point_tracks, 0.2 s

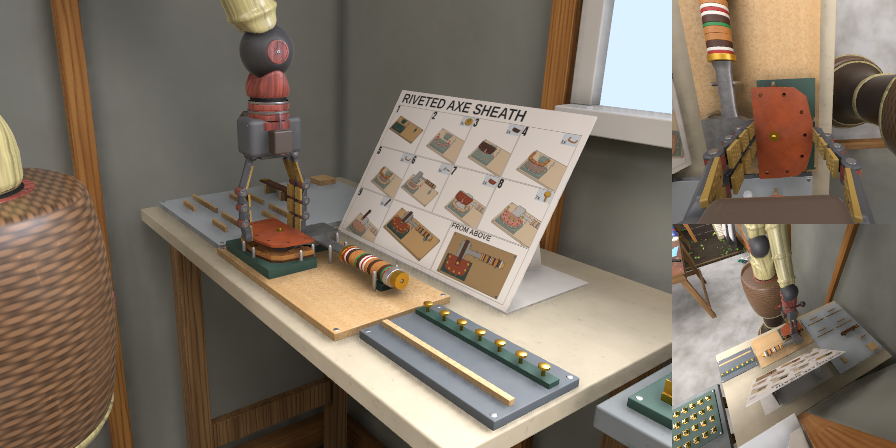R -106 1 987, 0 95 31, -83 17 -53, 79. Base. Camera 371, 0 -95 -32
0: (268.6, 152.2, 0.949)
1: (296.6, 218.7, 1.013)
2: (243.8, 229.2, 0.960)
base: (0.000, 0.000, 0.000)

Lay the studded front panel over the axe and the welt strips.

0: (268.5, 156.2, 0.951)
1: (295.0, 222.7, 1.014)
2: (245.3, 232.6, 0.964)
